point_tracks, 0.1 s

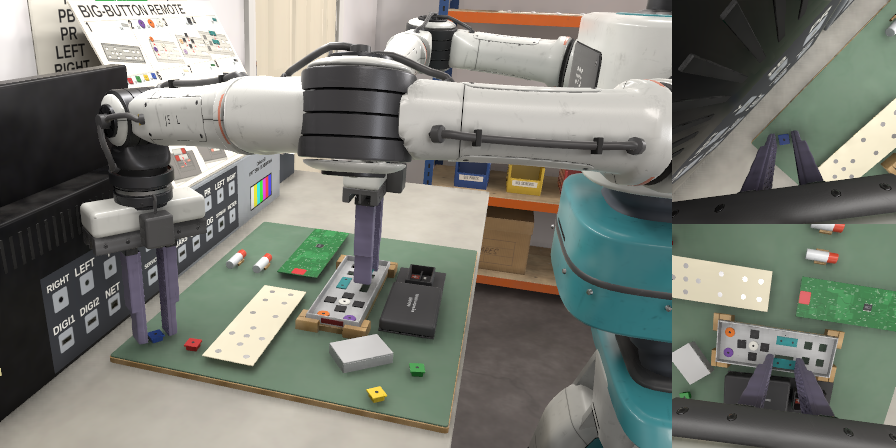R 44 64 863, -3 93 36, 27 -34 90, 35. L -223 127 737, -3 93 35, 80 -19 57, 25. Base. Camera 1267, 3 -93 -36
0: (369.8, 187.7, 0.820)
1: (361.0, 275.2, 0.838)
2: (369.8, 259.8, 0.888)
10: (146.1, 235.4, 0.694)
11: (171.3, 320.9, 0.749)
12: (135.5, 331.3, 0.724)
base: (0.000, 0.000, 0.000)

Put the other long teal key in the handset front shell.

0: (369.9, 188.3, 0.821)
1: (361.3, 275.4, 0.840)
2: (369.5, 260.8, 0.887)
10: (145.8, 235.8, 0.694)
11: (171.1, 321.2, 0.749)
12: (135.2, 331.7, 0.724)
